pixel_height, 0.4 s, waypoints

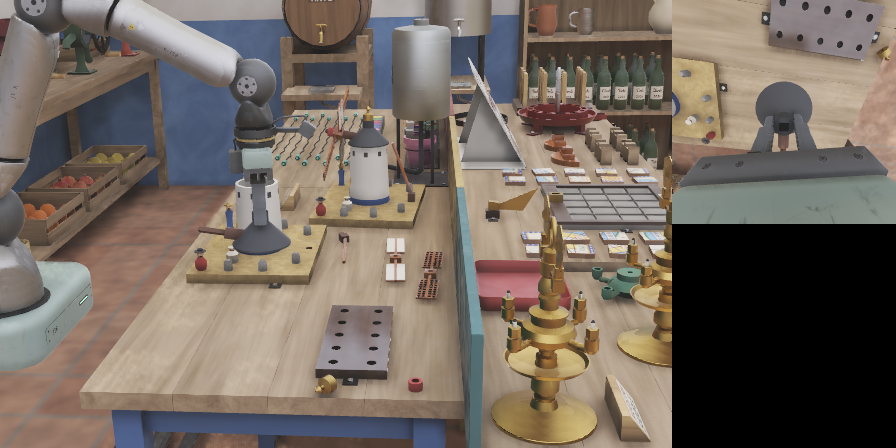R -141 445 1445, 0 100 -1, 12 -1 -99, 27. Base. Camera 647, -1 31 95, 100 3 0

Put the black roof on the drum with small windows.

R256158268501504500473 B500500500
